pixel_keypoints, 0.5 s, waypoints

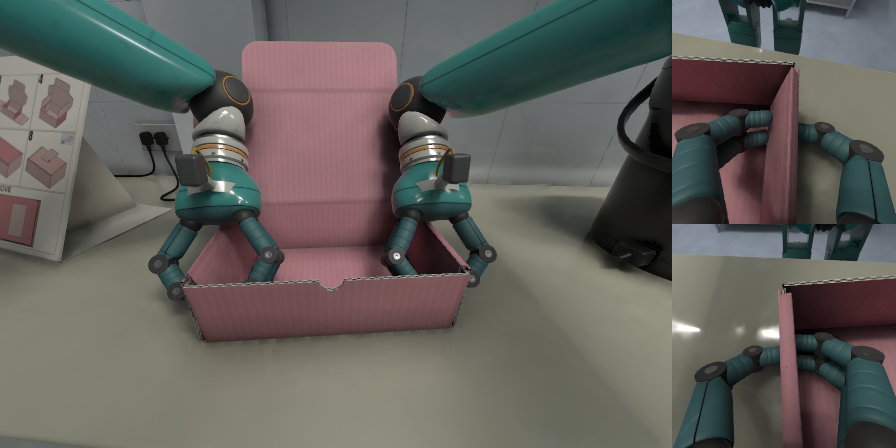R 118 77 277, 5 97 -23, -100 4 -5, 4, tips 0 -7 127, 12 14 130, -12 14 130. L -122 82 262, 7 97 -22, -100 6 -6, 19, tips 0 16 127, 12 -18 130, -12 -22 131. Base. Head 0 27. Camera 215, 0 -89 -46

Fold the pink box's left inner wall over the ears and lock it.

R589460510617614497599616497t500513491i500485492m500486492 L385466528363629505382628500t500489495i500512495m500516494 B500500500
